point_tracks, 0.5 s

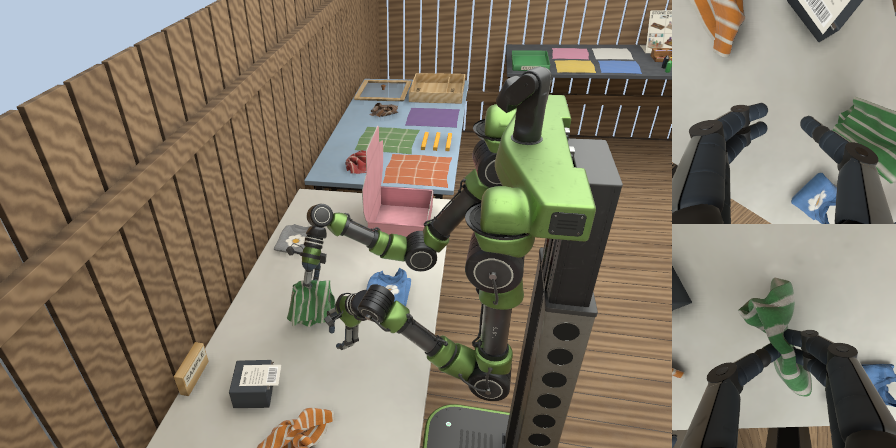R -83 195 1703, -7 82 57, 25 -54 80, 0, tips 0 -7 142, 12 7 144, -12 9 145. L 4 322 1504, -26 74 62, -55 -64 54, 36, tips 0 27 145, 12 -26 146, -12 -26 146. Base. Camera 1299, -7 -82 -56
0: (310.8, 254.1, 1.634)
1: (308.4, 285.0, 1.695)
2: (310.2, 281.1, 1.711)
3: (0.000, -0.007, 0.142)
4: (0.012, 0.007, 0.144)
5: (-0.012, 0.009, 0.145)
10: (348.3, 308.3, 1.430)
11: (331.2, 327.9, 1.519)
12: (342.0, 342.6, 1.489)
13: (0.000, 0.027, 0.145)
14: (0.012, -0.026, 0.146)
15: (-0.012, -0.026, 0.146)
base: (0.000, 0.000, 0.000)

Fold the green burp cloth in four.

0: (315.9, 249.4, 1.696)
1: (313.2, 281.7, 1.745)
2: (314.9, 278.4, 1.762)
3: (0.000, 0.009, 0.133)
4: (0.012, -0.007, 0.138)
5: (-0.012, -0.007, 0.138)
10: (348.1, 308.1, 1.430)
11: (331.1, 327.7, 1.519)
12: (341.9, 342.5, 1.489)
13: (0.000, 0.028, 0.145)
